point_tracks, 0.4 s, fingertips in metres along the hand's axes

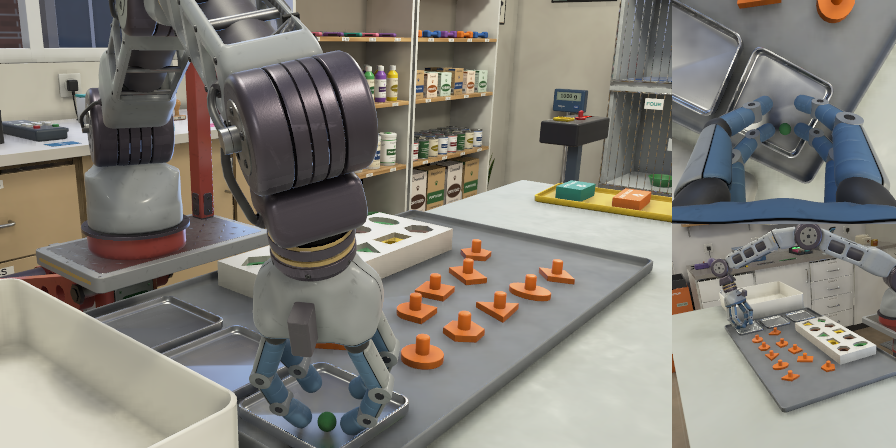R -5 143 549, 7 81 58, 97 7 -21, 23, tips 18 -20 147, 18 19 147, -18 20 146, -18 -19 146. Base. Camera 318, 1 -96 -27
0: (316.7, 285.9, 0.480)
1: (303.9, 393.2, 0.554)
2: (354.8, 399.6, 0.545)
3 thumb: (0.018, -0.020, 0.147)
4 index: (0.018, 0.019, 0.147)
5 middle: (-0.018, 0.020, 0.146)
6 ring: (-0.018, -0.019, 0.146)
base: (0.000, 0.000, 0.000)

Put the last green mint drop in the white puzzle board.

0: (317.9, 287.3, 0.480)
1: (311.1, 395.2, 0.553)
2: (349.5, 400.0, 0.546)
3 thumb: (0.018, -0.015, 0.147)
4 index: (0.018, 0.014, 0.147)
5 middle: (-0.018, 0.015, 0.146)
6 ring: (-0.018, -0.015, 0.146)
